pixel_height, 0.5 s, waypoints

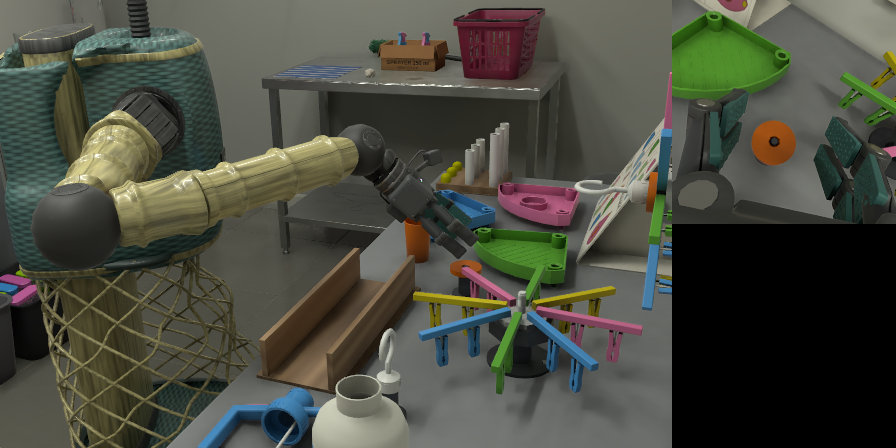R 193 503 1225, 73 68 -3, -3 -1 -100, 76. Camera 615, -2 36 93, 100 5 0

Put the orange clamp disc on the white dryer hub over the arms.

R468257066500500500500
